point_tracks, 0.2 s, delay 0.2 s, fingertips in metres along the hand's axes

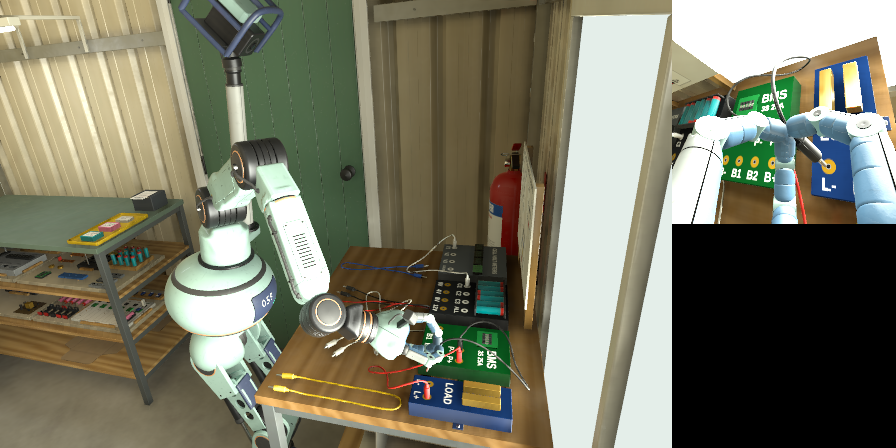R 208 245 894, 93 29 23, -27 96 -11, 0, tips 0 -5 133, 10 5 133, -6 4 134. Base. Camera 711, -9 -92 -39
0: (384.7, 331.3, 0.866)
1: (440.3, 340.7, 0.895)
2: (437.8, 350.5, 0.892)
3 thumb: (0.000, -0.005, 0.133)
4 index: (0.010, 0.005, 0.133)
5 middle: (-0.006, 0.004, 0.134)
base: (0.000, 0.000, 0.000)

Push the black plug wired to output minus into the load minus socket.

0: (389.1, 336.0, 0.879)
1: (443.2, 344.6, 0.910)
2: (440.8, 354.4, 0.908)
3 thumb: (0.000, 0.001, 0.130)
4 index: (0.003, 0.002, 0.128)
5 middle: (0.002, -0.002, 0.127)
